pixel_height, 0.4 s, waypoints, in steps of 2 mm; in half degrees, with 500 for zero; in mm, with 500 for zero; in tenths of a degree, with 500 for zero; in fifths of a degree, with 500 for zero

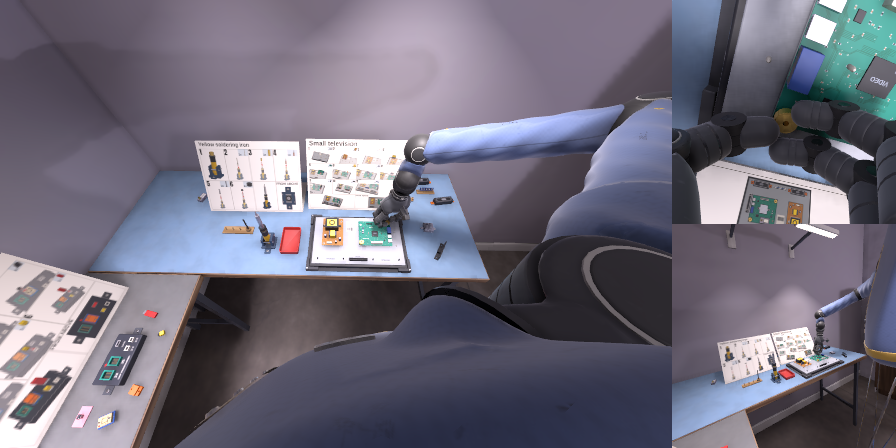R 210 759 555, -6 100 7, -97 -4 -25, 0, tips 0 -15 157, 15 15 160, -15 -1 155. Base. Head -22 54. Camera 1578, 0 81 58, 100 0 0

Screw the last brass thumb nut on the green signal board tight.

R386221409500528500500t500512493i500485493m500500500 B500500500
